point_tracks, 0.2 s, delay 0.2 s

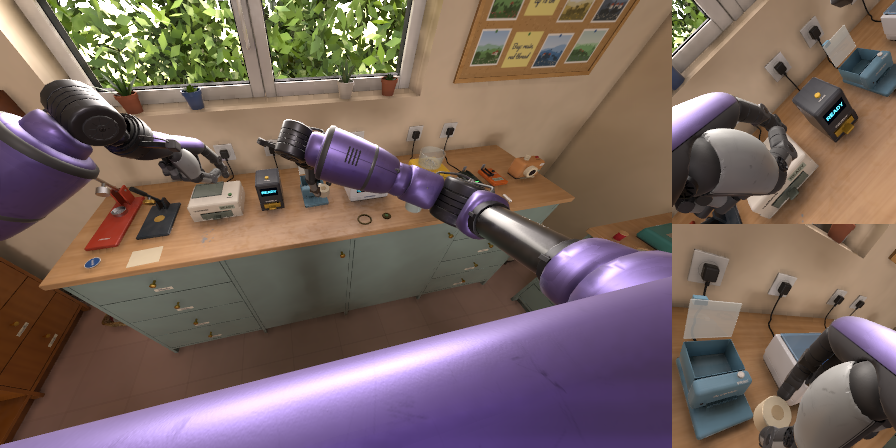R -51 -151 912, -3 58 82, 57 -66 49, 27, tips 26 46 218, 26 118 219, 11 79 110, -17 75 98, -39 73 89. L -421 -99 729, -1 69 72, -4 72 -69, 0, tips 57 -137 166, 51 -192 212, 9 -70 112, -18 -66 103, -38 -66 96. Camera 690, 0 -70 -72
0: (321.8, 161.5, 0.814)
1: (318.9, 188.7, 0.901)
2: (325.9, 182.0, 0.923)
3: (0.026, 0.046, 0.218)
4: (0.026, 0.118, 0.219)
5: (0.011, 0.079, 0.110)
6: (-0.017, 0.075, 0.098)
7: (-0.039, 0.073, 0.089)
10: (186.5, 158.5, 0.643)
11: (202.5, 194.0, 0.722)
12: (205.2, 190.1, 0.736)
13: (0.057, -0.137, 0.166)
14: (0.051, -0.192, 0.212)
15: (0.009, -0.070, 0.112)
16: (-0.018, -0.066, 0.103)
17: (-0.038, -0.066, 0.096)

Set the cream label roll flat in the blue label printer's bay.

0: (313.4, 150.7, 0.866)
1: (312.2, 175.3, 0.961)
2: (317.1, 171.1, 0.975)
3: (0.027, 0.060, 0.215)
4: (0.029, 0.105, 0.216)
5: (0.012, 0.079, 0.110)
6: (-0.017, 0.075, 0.097)
7: (-0.038, 0.073, 0.089)
10: (186.6, 158.3, 0.643)
11: (202.6, 193.9, 0.722)
12: (205.3, 190.0, 0.736)
13: (0.058, -0.136, 0.166)
17: (-0.038, -0.066, 0.095)
